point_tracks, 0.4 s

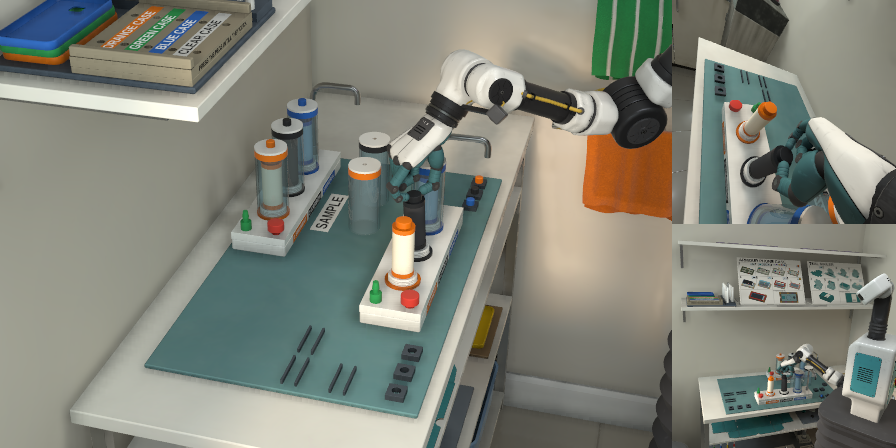R 132 -41 1866, -2 86 51, -84 27 -48, 9, tips 18 34 104, 17 70 107, 6 45 63, -10 43 56, -22 42 51. Base. Camera 1889, -1 -86 -51
0: (418.4, 133.1, 1.805)
1: (421.4, 196.0, 1.873)
2: (407.6, 200.4, 1.859)
3: (0.018, 0.034, 0.104)
4: (0.017, 0.070, 0.107)
5: (0.006, 0.045, 0.063)
6: (-0.010, 0.043, 0.056)
7: (-0.022, 0.042, 0.051)
base: (0.000, 0.000, 0.000)

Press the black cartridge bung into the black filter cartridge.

0: (418.7, 135.2, 1.806)
1: (420.4, 198.3, 1.872)
2: (410.8, 201.5, 1.862)
3: (0.021, 0.057, 0.090)
4: (0.023, 0.040, 0.090)
5: (0.006, 0.045, 0.062)
6: (-0.010, 0.043, 0.057)
